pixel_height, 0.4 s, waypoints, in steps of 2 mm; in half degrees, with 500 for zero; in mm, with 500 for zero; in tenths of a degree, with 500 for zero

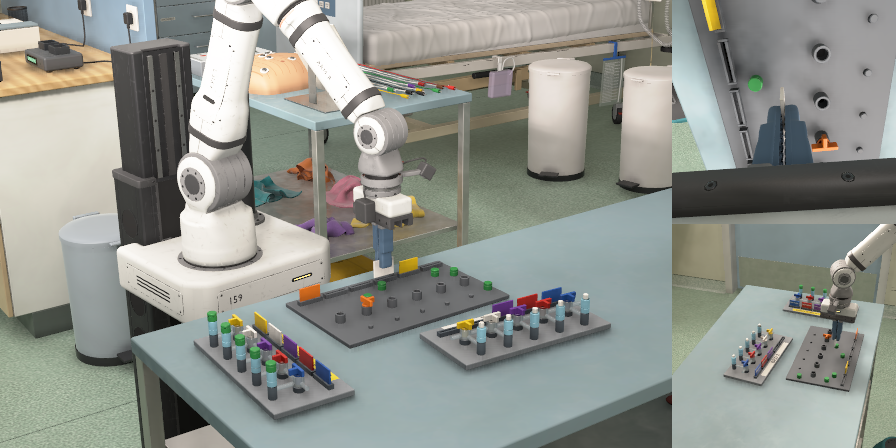R 62 667 1682, 1 100 -1, 53 -1 -85, 2. Base. Camera 1604, -1 34 94, 100 3 0

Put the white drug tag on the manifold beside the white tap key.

R450282467500505500498 B500500500
